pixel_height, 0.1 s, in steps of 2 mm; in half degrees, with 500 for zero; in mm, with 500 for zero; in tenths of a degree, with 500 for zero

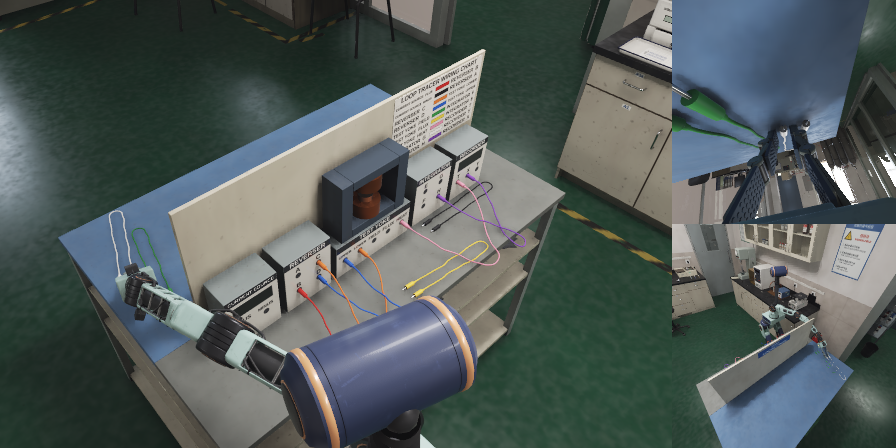R -579 1254 1065, -39 60 70, -87 -1 -49, 22. Base. Camera 2096, 0 70 71, 100 0 0

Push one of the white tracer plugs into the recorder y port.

R132274421499500500500 B500500500
